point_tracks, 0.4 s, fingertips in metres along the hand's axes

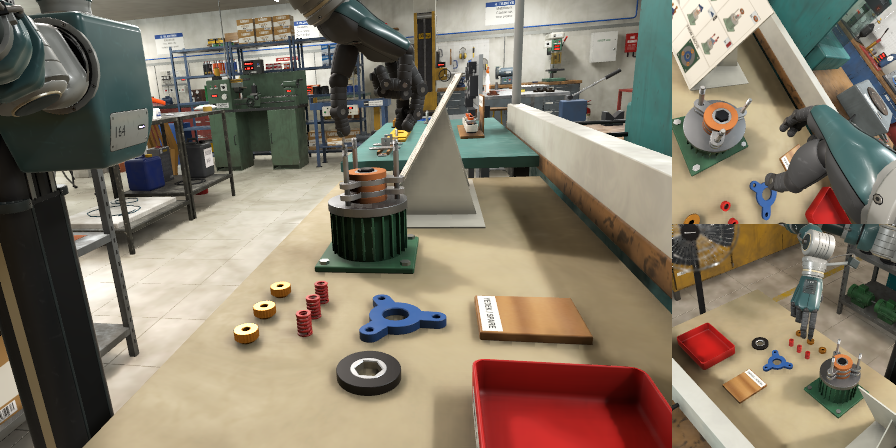R 47 -124 594, 6 96 28, 93 -16 34, 66, tips 15 6 125, 24 87 126, 6 88 126, -10 40 66, -21 39 60. Base. Camera 264, -7 -96 -28
0: (369.7, 15.3, 0.560)
1: (341.0, 124.3, 0.579)
2: (404.5, 118.2, 0.608)
3 thumb: (0.015, 0.006, 0.125)
4 index: (0.024, 0.087, 0.126)
5 middle: (0.006, 0.088, 0.126)
6 ring: (-0.010, 0.040, 0.066)
7 little: (-0.021, 0.039, 0.060)
base: (0.000, 0.000, 0.000)

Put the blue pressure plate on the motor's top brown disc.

0: (383.3, 52.4, 0.493)
1: (350.2, 174.2, 0.512)
2: (421.3, 164.8, 0.541)
3 thumb: (0.015, 0.007, 0.125)
4 index: (0.024, 0.088, 0.126)
5 middle: (0.006, 0.087, 0.126)
